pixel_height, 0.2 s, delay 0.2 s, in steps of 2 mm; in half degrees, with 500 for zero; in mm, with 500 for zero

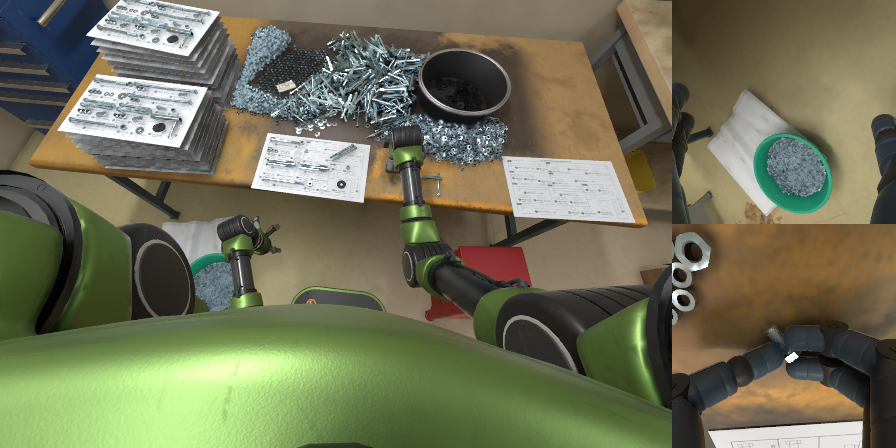R 202 783 533, 0 100 -1, -14 -1 -99, 0, tips 0 -9 129, 12 8 130, -12 8 130. L -261 892 300, -8 87 49, 57 45 -69, 126, tips 0 75 145, 12 -74 147, -12 -74 147. Camera 1533, 0 93 36, 100 0 0

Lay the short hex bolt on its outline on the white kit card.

R390164377t500500500i500499500m500499500 L265234320
